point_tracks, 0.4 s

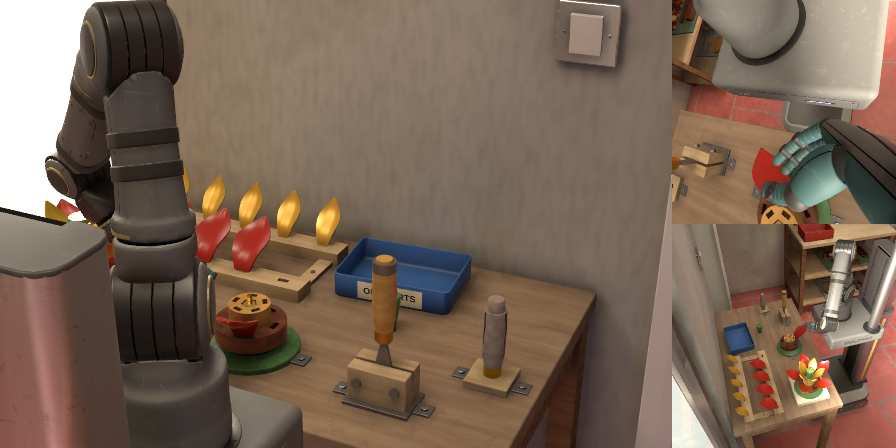R -166 80 1345, 91 27 31, -22 96 -16, 19, tips 13 23 104, 18 55 105, 3 55 105. Base. Camera 1592, -1 -90 -43
0: (110.3, 262.5, 1.308)
1: (207.3, 271.6, 1.349)
2: (199.7, 301.8, 1.342)
3: (0.013, 0.023, 0.104)
4: (0.018, 0.055, 0.105)
5: (0.003, 0.055, 0.105)
base: (0.000, 0.000, 0.000)

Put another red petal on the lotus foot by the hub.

0: (140.7, 216.6, 1.402)
1: (221.1, 251.2, 1.372)
2: (206.0, 277.3, 1.376)
3: (0.013, 0.024, 0.104)
